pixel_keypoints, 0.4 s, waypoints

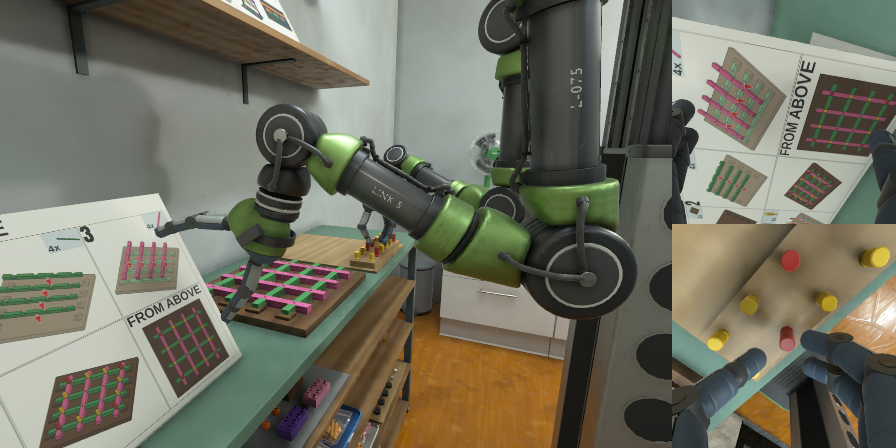R 119 44 1037, 0 98 20, 90 -9 43, 26, tips 0 -22 145, 12 21 147, -12 21 147. L -193 67 502, -81 51 29, 55 83 6, 126, tips 0 75 145, 12 -74 147, -12 -74 147. Base. Camera 336, 0 -98 -21

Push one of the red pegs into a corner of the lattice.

R540461502531522500548520504t500499500i500501500m500500500 L427504499393631499334506499 B500501499
